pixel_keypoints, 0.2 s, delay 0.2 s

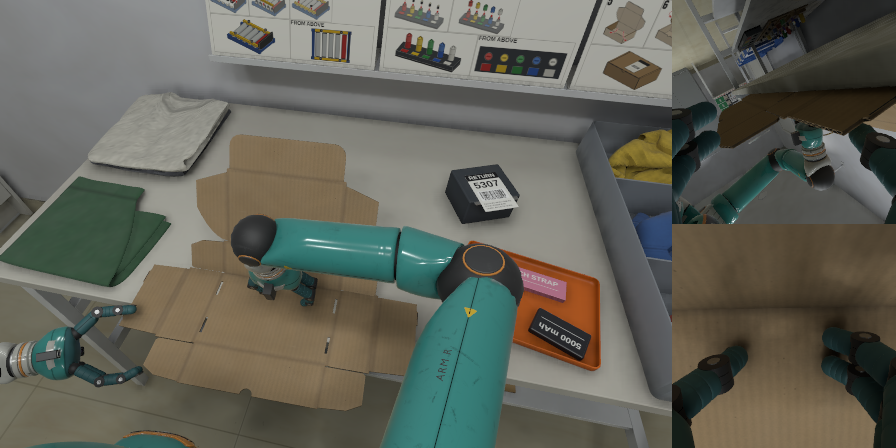R -96 136 750, 7 48 87, 99 8 -13, 54, tips 0 -35 146, 12 35 147, -12 35 147. L -382 217 711, 96 -12 24, -17 -96 20, 95, tips 0 57 146, 12 -56 147, -12 -56 147. Base. Camera 1477, -1 -65 -76

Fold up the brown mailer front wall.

R438574516432605514472611512t500494501i500500500m500499501 L262700491332632492338733490t500500500i500500500m500500500 B500500500
